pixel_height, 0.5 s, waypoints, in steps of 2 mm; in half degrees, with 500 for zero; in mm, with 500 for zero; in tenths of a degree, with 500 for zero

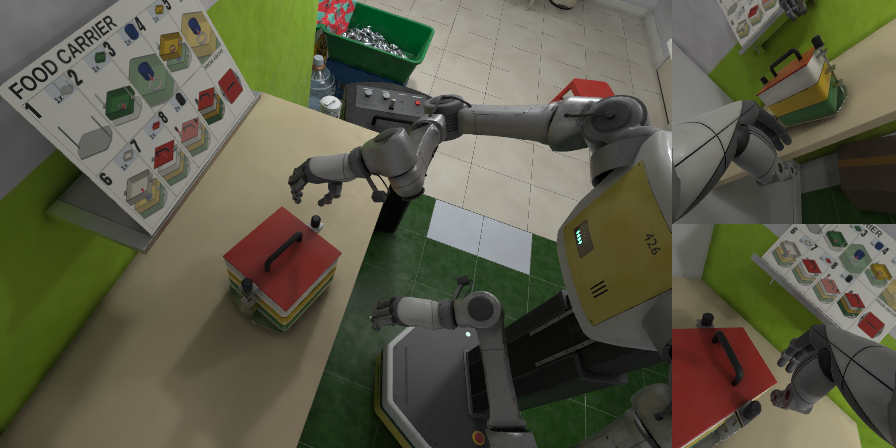R 41 727 538, -19 98 2, -98 -19 10, 37, tips 14 24 134, 25 78 135, 6 77 135, -11 79 132. L 246 895 322, -30 95 3, 95 30 -9, 29, tips 15 -28 134, 25 -74 135, 7 -73 136, -11 -74 131. Base. Camera 1817, 11 83 54, 99 -14 0

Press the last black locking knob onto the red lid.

R338170540500498508501t500500500i500500500m500500500 L386318461500500500499t500499500 B500500500
